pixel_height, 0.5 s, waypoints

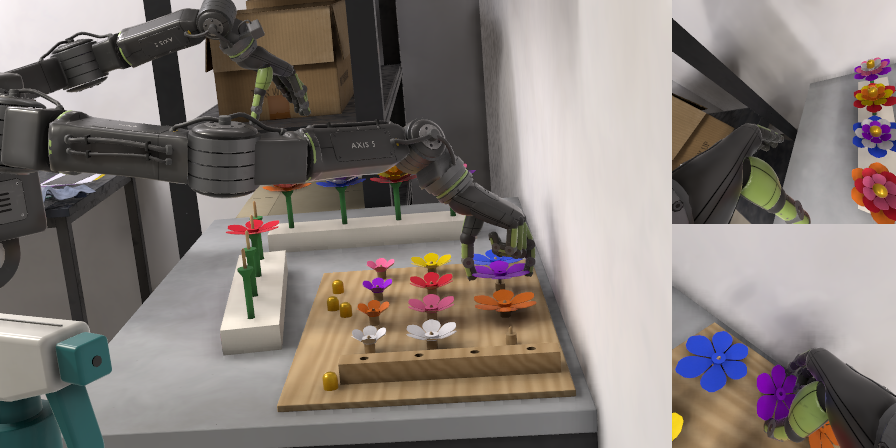R 197 438 1406, 0 100 -1, 100 0 -9, 44, tips 15 6 124, 15 86 125, 7 43 72, -9 41 64, -21 40 57. L -133 247 1928, 0 100 0, -80 0 -60, 96, tips 15 12 123, 21 -106 124, 4 -106 125, -13 -107 122, -28 -104 102. Base. Camera 482, -2 24 97, 100 10 0

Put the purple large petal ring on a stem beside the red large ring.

R463241083500498500485t500503500i500498500m500500499r500500499l500500500 L279113236
